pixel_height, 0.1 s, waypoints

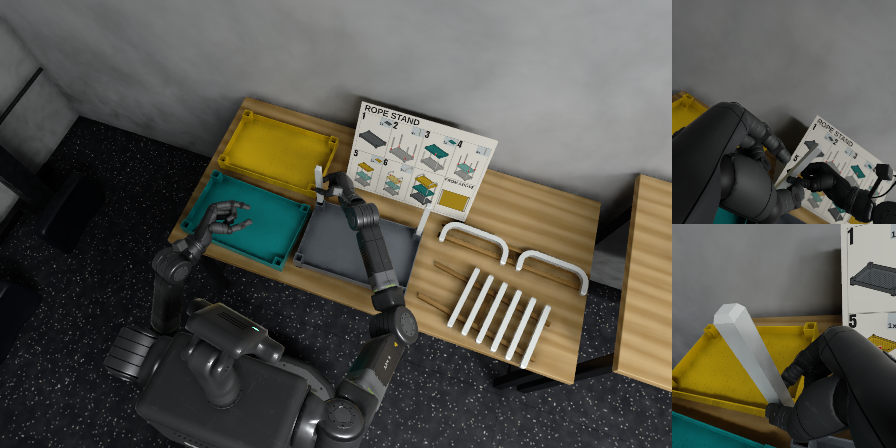R -50 1268 697, -75 60 27, 33 0 94, 4, tips 15 33 125, 16 59 126, 7 45 63, -10 43 56, -22 42 51. L -237 1119 530, 95 22 23, 20 13 -97, 13, tips 15 -27 124, 15 -66 126, 6 -44 75, -10 -40 66, -22 -39 60. Base. Camera 1437, 0 91 41, 100 0 0

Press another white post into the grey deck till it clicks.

R320187155500500499496t501512496i502489496m500500500r500500500l501499501 L245214318500500500501t500500500i499500499m500500500r500500500l500500501
